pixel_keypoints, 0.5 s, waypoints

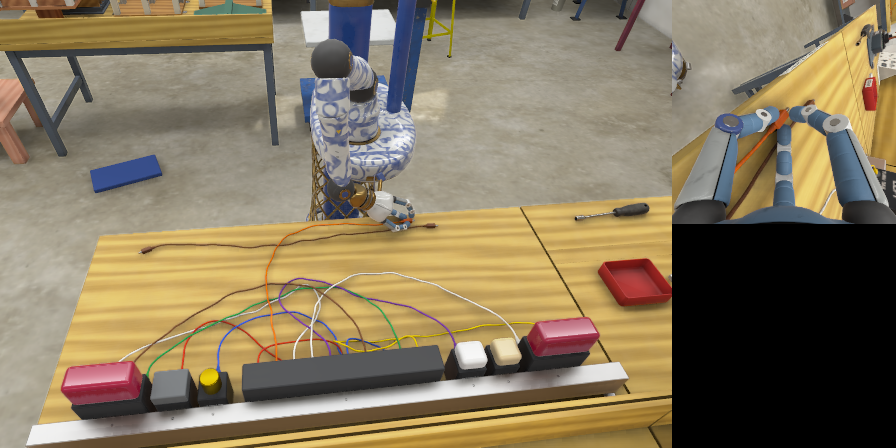R 208 -18 1342, 78 31 54, 47 28 -84, 15, tips 0 -15 147, 13 8 147, -14 8 147. Base. Camera 962, 2 -70 -72

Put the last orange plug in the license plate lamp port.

R539474506566492501570495511t500507497i491494495m509495495 B500500500
